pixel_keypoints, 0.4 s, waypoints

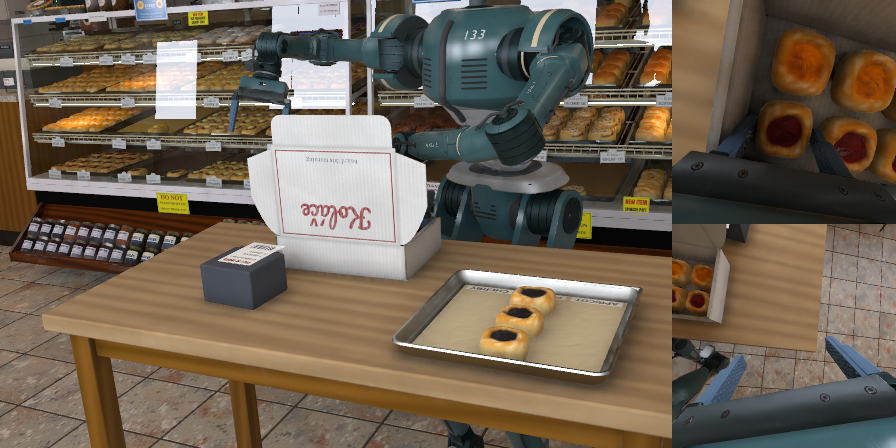R -189 -223 1862, -17 98 -7, -98 -16 10, 110. L 143 46 1644, -4 100 7, -89 -7 44, 73. Base. Camera 559, -8 -95 -29

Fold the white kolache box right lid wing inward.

L568413492544498492586502492 B500500500
